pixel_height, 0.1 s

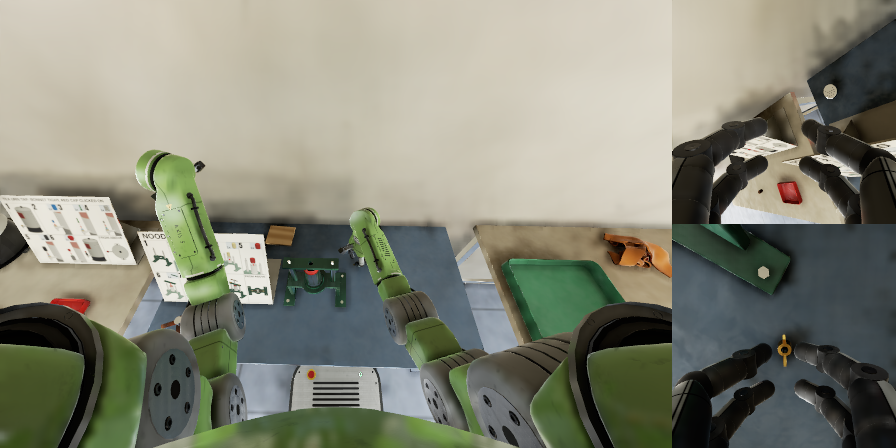R 91 821 416, 0 100 0, -48 0 88, 18, tips 18 -17 146, 18 17 147, -18 17 146, -18 -16 147. L -462 475 444, -55 71 45, 60 71 -38, 28, tips 18 22 147, 18 -22 147, -18 -22 147, -18 22 147. Base. Head 0 54. Camera 884, 0 81 58, 100 0 0

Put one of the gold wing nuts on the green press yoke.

R357257057500500500501t500500500i500500500m500500500r500500500 L174193409500500500499i500500500m500500500r500500500 B500500500
